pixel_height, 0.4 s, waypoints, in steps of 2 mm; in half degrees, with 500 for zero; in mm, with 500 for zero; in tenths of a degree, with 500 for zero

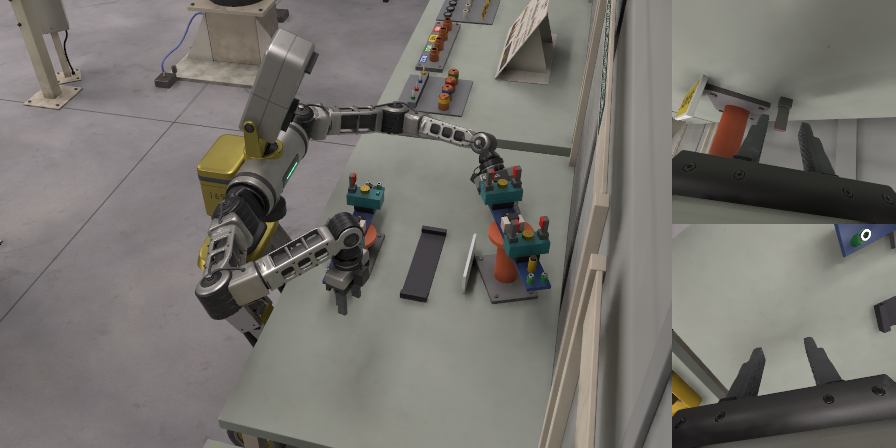R -32 1184 1136, 0 100 0, 52 0 86, 50. L 410 1292 1553, 27 63 -73, 94 1 35, 38. Base. Camera 2206, -3 64 76, 100 5 0

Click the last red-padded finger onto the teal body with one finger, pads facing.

R348300511 L518237434500510499500 B500500500
